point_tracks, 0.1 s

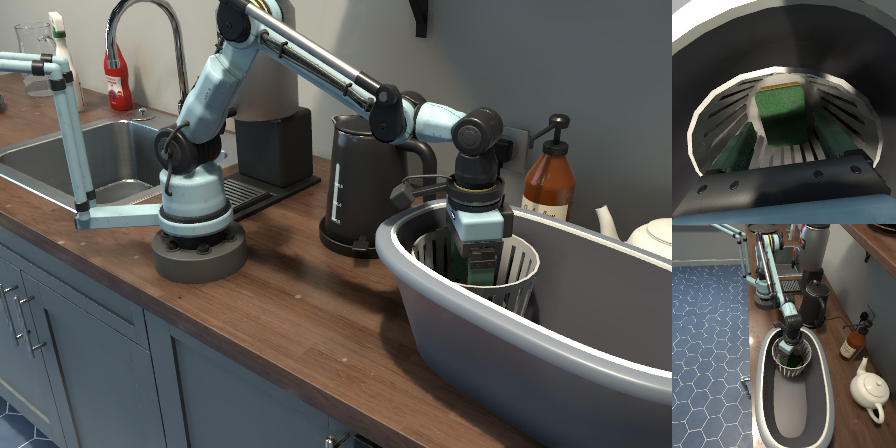R 175 83 867, 5 89 45, -5 -45 89, 80. Camera 572, -1 -89 -45
0: (473.1, 203.5, 0.813)
1: (478.3, 308.2, 0.822)
2: (460.5, 266.8, 0.912)

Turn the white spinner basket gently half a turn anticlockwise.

0: (476.6, 165.0, 0.789)
1: (476.7, 264.9, 0.816)
2: (466.3, 241.3, 0.870)
